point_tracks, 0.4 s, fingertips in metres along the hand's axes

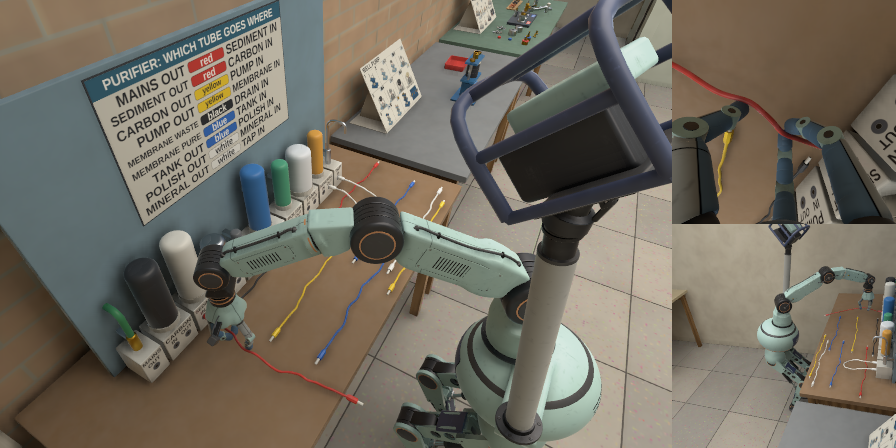R -257 277 1038, -1 74 68, -82 -39 42, 32, tips 0 -52 146, 8 5 146, -8 6 147. Base. Camera 1766, 0 -73 -68
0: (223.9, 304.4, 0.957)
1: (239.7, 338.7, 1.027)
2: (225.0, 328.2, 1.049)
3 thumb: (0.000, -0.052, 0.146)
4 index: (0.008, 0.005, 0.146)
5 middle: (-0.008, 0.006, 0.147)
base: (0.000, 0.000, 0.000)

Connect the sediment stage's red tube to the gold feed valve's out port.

0: (245.1, 319.3, 0.907)
1: (263.5, 356.8, 0.968)
2: (250.0, 346.9, 0.993)
3 thumb: (0.000, -0.052, 0.147)
4 index: (0.005, 0.003, 0.145)
5 middle: (-0.005, 0.003, 0.145)
